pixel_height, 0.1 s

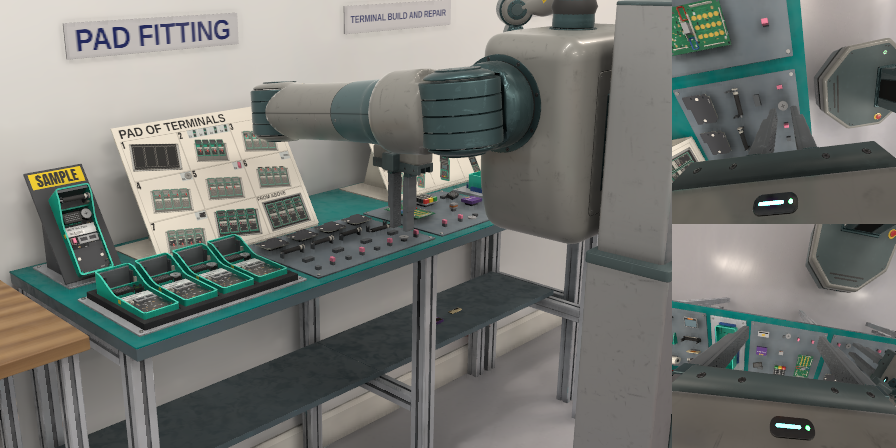R 377 357 1841, 0 100 0, -72 0 -70, 128. L 132 530 1707, 0 100 0, 67 0 -74, 26. Base. Camera 572, 0 30 96, 100 1 0

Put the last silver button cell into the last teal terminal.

R508128214500500500500 L401224038500501500500 B500500500
